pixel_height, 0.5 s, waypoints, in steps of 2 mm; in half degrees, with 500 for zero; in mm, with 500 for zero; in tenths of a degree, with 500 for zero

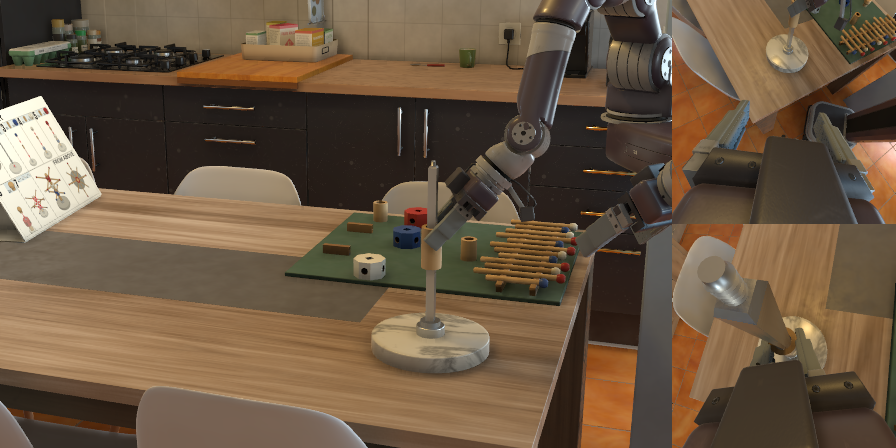R 157 504 1608, -67 74 -2, -3 0 100, 33. L 366 404 1283, -41 67 62, 84 1 54, 94. Base. Camera 1445, 0 29 96, 100 1 0

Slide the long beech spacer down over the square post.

R431282430500500500490 L614236521500500500500 B500500500
